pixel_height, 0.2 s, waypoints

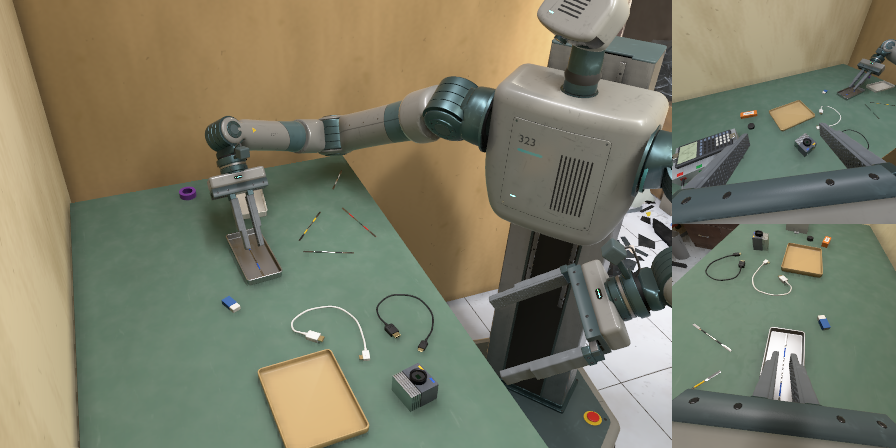R -194 932 1204, 26 76 -59, -92 0 -40, 20. L 250 728 707, -83 54 11, 5 -12 99, 128. Camera 981, 0 59 81, 100 1 0

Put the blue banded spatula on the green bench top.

R252243042500500501500 L504335253500500500500
